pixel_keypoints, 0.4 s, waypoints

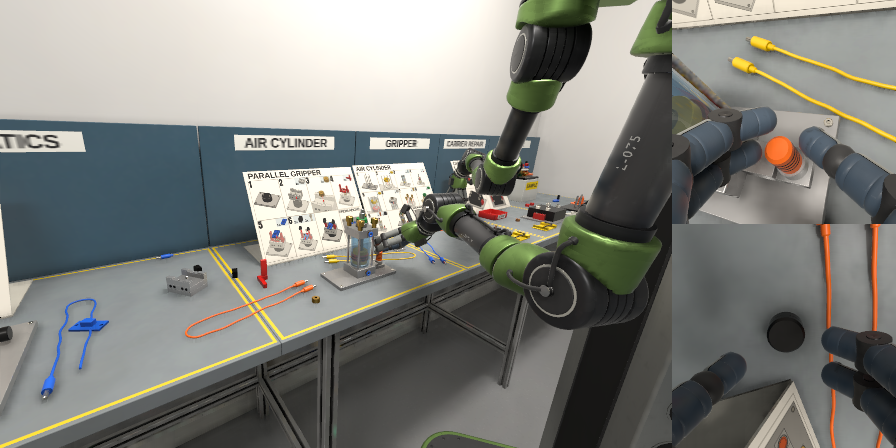R 549 -82 1393, -2 96 29, 33 28 -90, 44, tips 0 -31 146, 12 30 147, -12 30 147. L 135 70 888, -74 43 52, 63 18 75, 17, tips 0 18 146, 12 -13 145, -12 -20 147. Base. Camera 388, 3 -96 -29

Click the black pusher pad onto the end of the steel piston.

R620434500612470500621475501t500500500i500500500m500500500 L583492492550520496543517489t500502500i500494501m500501500 B500499500
